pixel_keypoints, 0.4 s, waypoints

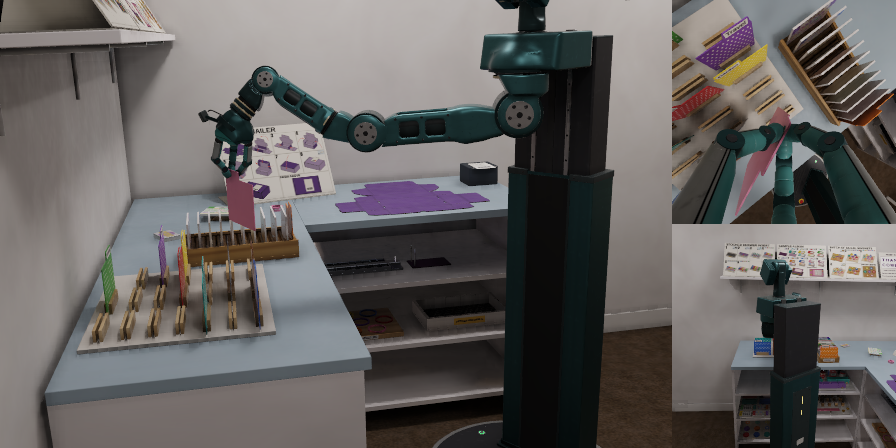R -258 -128 1761, -16 84 52, 82 -18 54, 0, tips 0 -9 152, 5 3 151, -5 3 151. Base. Camera 603, -4 -97 -26

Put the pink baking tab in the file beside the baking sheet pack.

R399355501385423496405419506t500526483i470483472m529483474 B501500411
